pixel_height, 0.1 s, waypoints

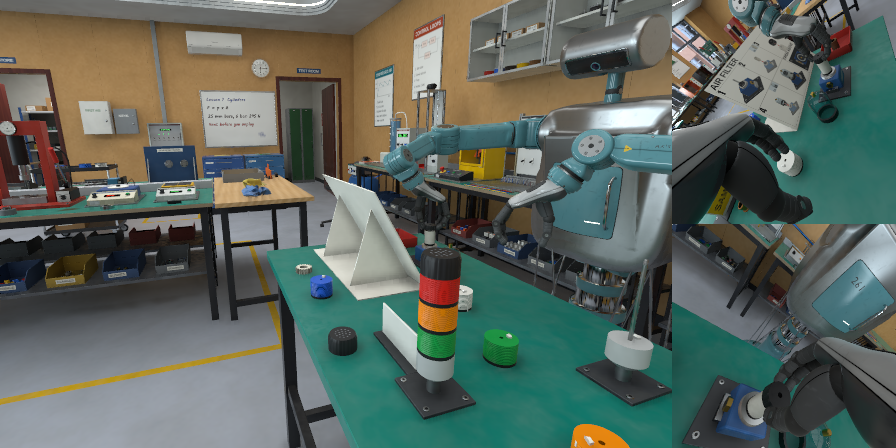R 281 275 1054, -1 100 0, 100 1 1, 29, tips 15 25 124, 24 69 125, 6 69 125. L 409 235 759, 0 100 0, 89 0 -46, 60, tips 15 -9 124, 21 -84 125, 4 -84 125. Base. Camera 398, 0 25 97, 100 2 0

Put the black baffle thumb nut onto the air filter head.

R429224122499589500486t502513497i499493498m500494498 L522239163500500500501t500500500i500500500m500500500 B500500500
